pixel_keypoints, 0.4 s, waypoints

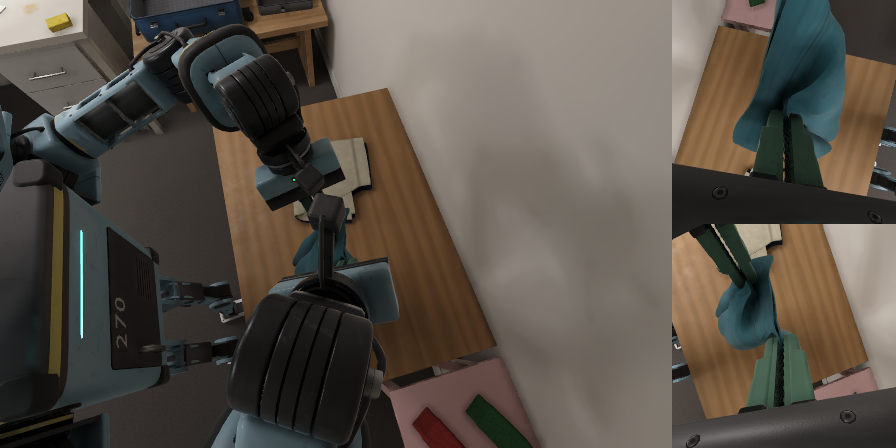R 15 56 393, 16 -13 98, 96 -22 -19, 3. L -16 -4 492, 35 67 65, -92 39 9, 4. Base. Camera 1763, 0 -35 -94

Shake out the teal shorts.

R494622497500569499522563497 L455405502471508505508484499
